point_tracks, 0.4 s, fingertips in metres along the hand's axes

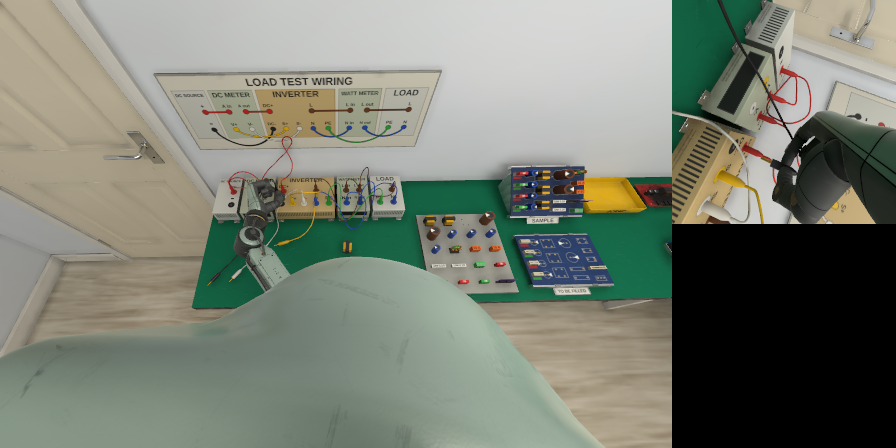R -197 -119 911, 60 -49 63, -77 -56 30, 0, tips 23 48 128, 25 70 130, 8 54 75, -14 52 67. Base. Head 15 61. Camera 884, 0 -48 -88
0: (250.1, 204.0, 0.835)
1: (280.1, 190.0, 0.908)
2: (276.0, 187.0, 0.914)
3 thumb: (0.023, 0.048, 0.128)
4 index: (0.025, 0.070, 0.130)
5 middle: (0.008, 0.054, 0.075)
6 ring: (-0.014, 0.052, 0.067)
base: (0.000, 0.000, 0.000)
head: (0.263, 1.072)

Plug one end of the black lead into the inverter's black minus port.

0: (250.6, 204.9, 0.839)
1: (280.3, 190.7, 0.912)
2: (276.2, 187.8, 0.918)
3 thumb: (0.024, 0.057, 0.123)
4 index: (0.026, 0.059, 0.125)
5 middle: (0.008, 0.054, 0.074)
6 ring: (-0.014, 0.052, 0.066)
head: (0.265, 1.072)
